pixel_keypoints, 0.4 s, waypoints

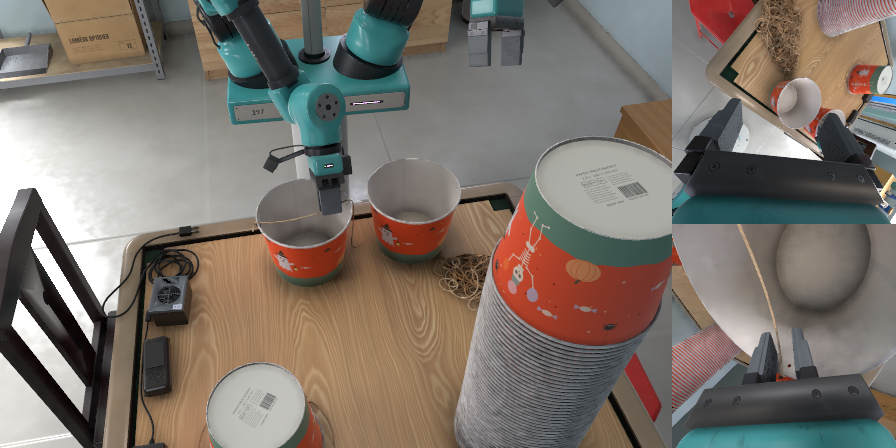R -11 -35 1126, 12 95 29, -17 -27 95, 22. L 286 -294 1051, 4 97 24, -72 20 -67, 94. Camera 937, -4 -68 -73

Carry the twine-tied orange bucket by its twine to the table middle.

R485379500494473509492470491
